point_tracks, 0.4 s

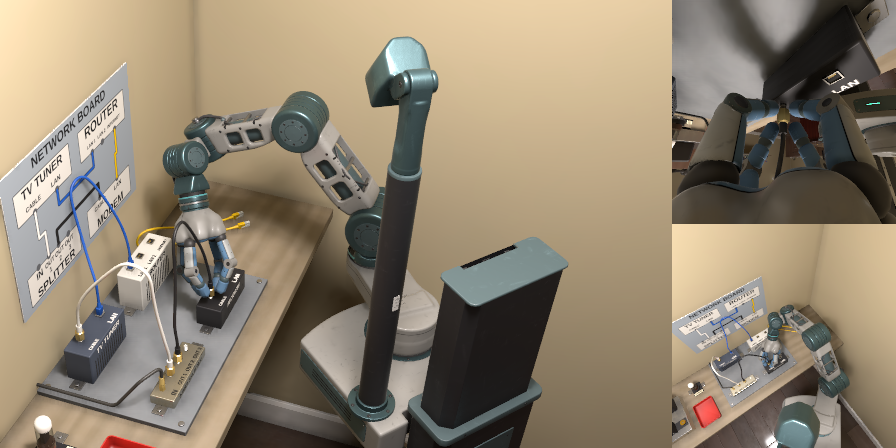R -256 127 1817, 18 98 8, 91 -13 -39, 26, tips 0 -23 157, 23 0 157, 0 23 158, -23 0 157. Base. Camera 1312, 7 -79 -61
0: (198.1, 227.5, 1.807)
1: (199.6, 286.4, 1.826)
2: (219.1, 284.1, 1.808)
3: (0.000, -0.023, 0.157)
4: (0.023, 0.000, 0.157)
5: (0.000, 0.023, 0.158)
6: (-0.023, 0.000, 0.157)
base: (0.000, 0.000, 0.000)

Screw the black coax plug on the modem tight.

0: (197.7, 227.5, 1.807)
1: (202.0, 286.2, 1.823)
2: (215.7, 284.6, 1.810)
3: (0.000, -0.014, 0.158)
4: (0.014, 0.000, 0.158)
5: (0.000, 0.017, 0.158)
6: (-0.018, 0.000, 0.157)
